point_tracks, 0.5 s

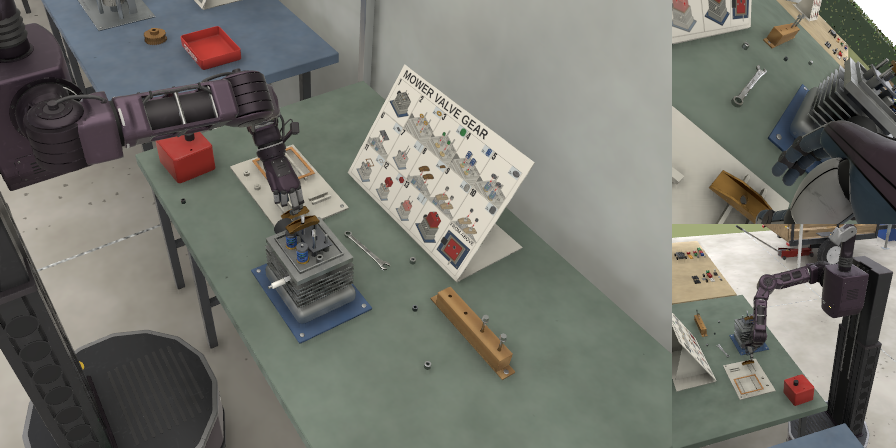R -103 -46 1504, 0 72 70, 50 60 -62, 30, tips 12 18 105, 20 60 106, 5 61 105, -8 34 55, -18 32 50. Base. Camera 1080, 1 -71 -70
0: (287.0, 161.2, 1.420)
1: (284.6, 196.3, 1.519)
2: (294.8, 209.1, 1.489)
3: (0.012, 0.018, 0.105)
4: (0.020, 0.060, 0.106)
5: (0.005, 0.061, 0.105)
6: (-0.008, 0.034, 0.055)
7: (-0.018, 0.032, 0.050)
base: (0.000, 0.000, 0.000)

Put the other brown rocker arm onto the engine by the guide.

0: (291.5, 168.4, 1.445)
1: (288.8, 202.0, 1.545)
2: (298.8, 214.9, 1.514)
3: (0.013, 0.018, 0.105)
7: (-0.018, 0.033, 0.050)
